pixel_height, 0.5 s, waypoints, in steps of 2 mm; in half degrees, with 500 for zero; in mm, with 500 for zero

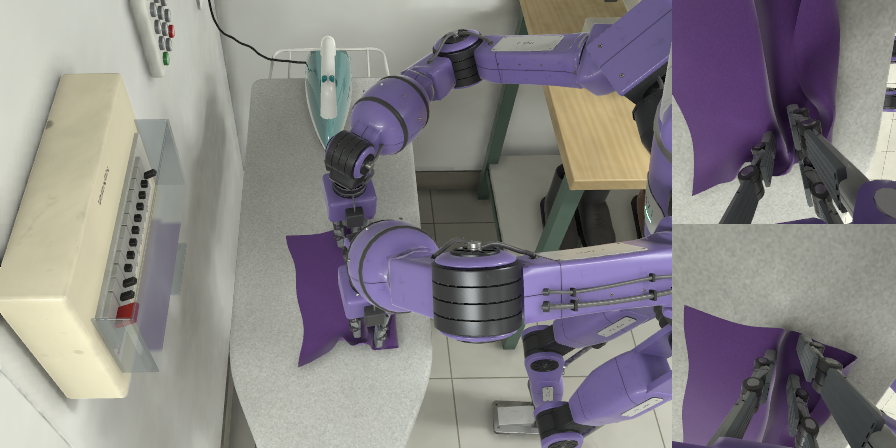R 16 1171 828, 0 100 0, 98 0 19, 21. L 46 1171 624, 0 100 0, 98 0 19, 22. Camera 2072, -1 81 59, 100 1 0

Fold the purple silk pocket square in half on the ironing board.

R347237446500500499486 L364328446500500500485
